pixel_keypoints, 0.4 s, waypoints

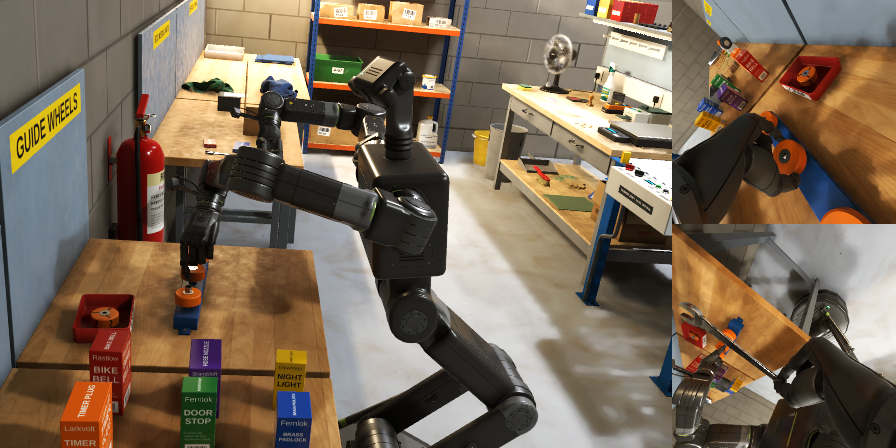R -199 -177 1939, 10 37 -92, -10 93 36, 0, tips 16 39 123, 17 50 125, 6 45 63, -10 43 56, -22 42 51. L -329 104 1620, -8 93 35, 18 -33 93, 33, tips 15 -14 124, 15 -78 125, 6 -45 63, -10 -42 56, -22 -42 51. Base. Camera 782, 10 -93 -36

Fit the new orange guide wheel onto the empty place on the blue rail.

R427385500428398500427408500t502529485i506471484m500500500r500499500l500500500 L357497501360564497354575506t501483497i502517497m500500500r499501501l500500500
